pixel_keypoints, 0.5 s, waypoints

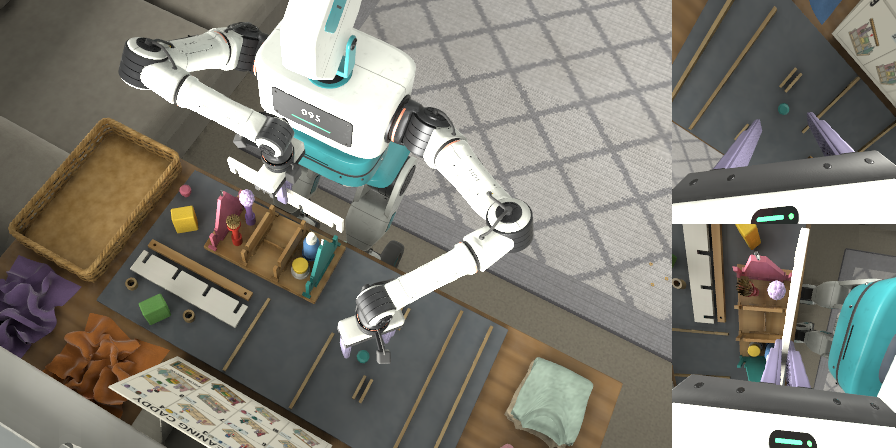R -118 -67 1556, 1 41 91, 51 -79 34, 9. L 66 268 1494, -4 44 89, -93 31 -19, 85. Base. Camera 1583, 3 -45 -89

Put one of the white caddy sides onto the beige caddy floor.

R447438562448480557452470556 L533653500507690500550666500 B500500500
